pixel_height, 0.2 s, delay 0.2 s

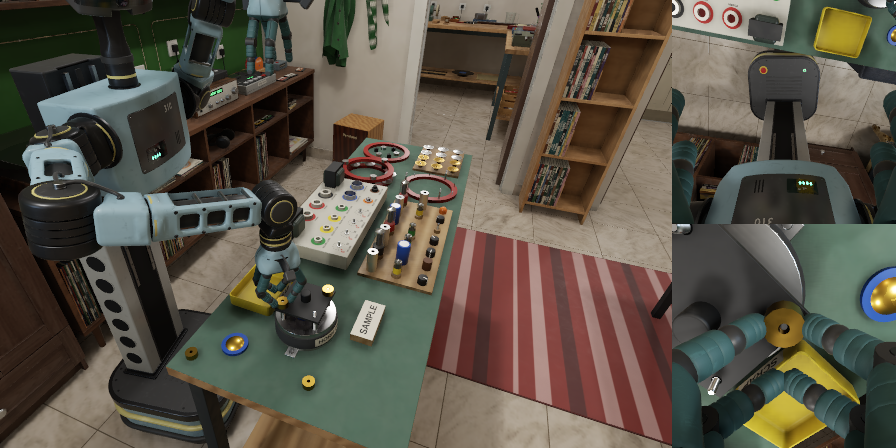R -101 576 590, 0 100 0, -91 0 -41, 17, tips 19 -16 130, 19 17 131, -19 5 126, -19 -6 126. L -129 171 852, 0 100 0, -19 0 -98, 112, tips 19 66 131, 19 -66 131, -19 -66 131, -19 66 131. Base. Camera 680, 2 56 83, 100 -3 0

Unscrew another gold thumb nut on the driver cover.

R272298105500372500485t500514495i500478490m500492496r500509495 L270060510500500500500 B500500500
